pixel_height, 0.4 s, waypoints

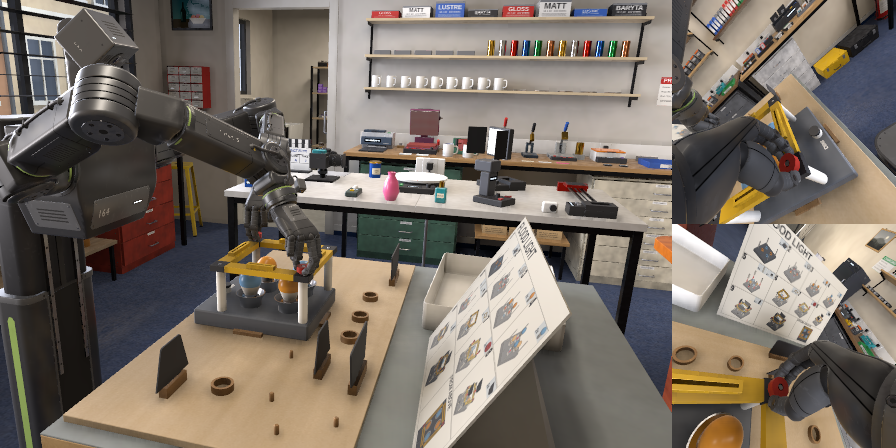R -52 318 883, 0 100 1, 68 1 -73, 18, tips 12 23 104, 20 54 105, 5 54 105, -8 33 49, -18 35 44. L -171 318 1092, 1 100 2, 14 -2 99, 18, tips 14 -24 104, 20 -55 106, 6 -55 105, -8 -33 51, -17 -33 46. Base. Camera 476, 1 26 97, 100 -3 0

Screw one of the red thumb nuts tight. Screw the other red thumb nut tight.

R302265159498556500485t503512497i498491497m500493497r500501499l500500500 L255232159498596502485t501487496i498511497m500507498r500500498l500500498 B500500500
